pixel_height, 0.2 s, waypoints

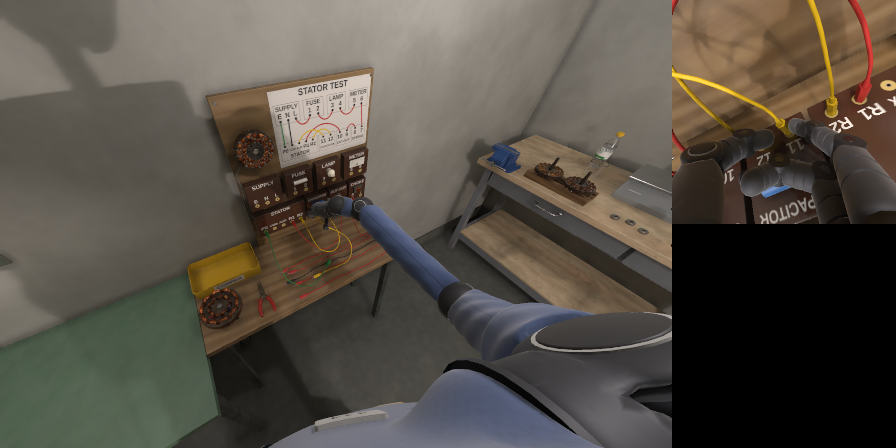R -91 798 848, -36 71 60, -92 -36 -13, 0, tips 0 -24 168, 15 15 178, -15 -25 120. Base. Head -20 45. Camera 931, 0 72 70, 100 0 0

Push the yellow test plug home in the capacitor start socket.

R317214132500501500500t500499501i500500500m500500500 B500500500
